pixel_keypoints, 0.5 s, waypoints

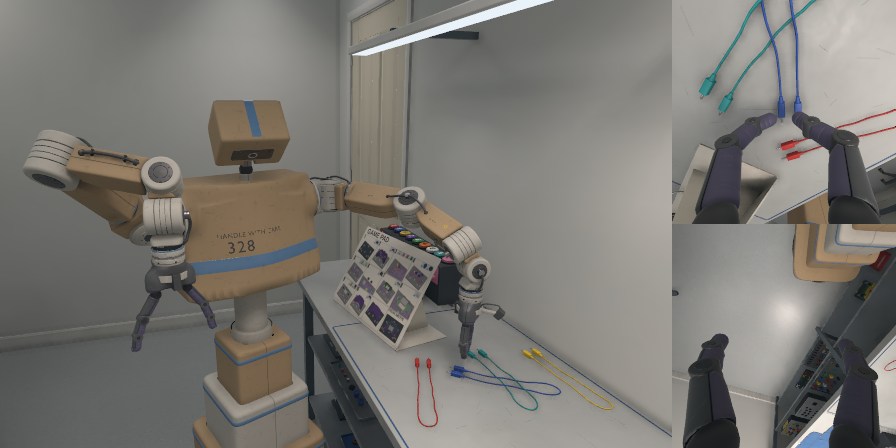R -314 213 893, 0 97 25, 80 -15 58, 126, tips 0 -74 146, 0 74 147. L 344 336 1209, -1 97 26, -45 22 -86, 17, tips 0 18 146, 0 -16 146. Base. Camera 699, 0 -97 -25

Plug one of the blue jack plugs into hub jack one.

R335575500i500500500 L624651521621714524623707518i500500500 B500500500
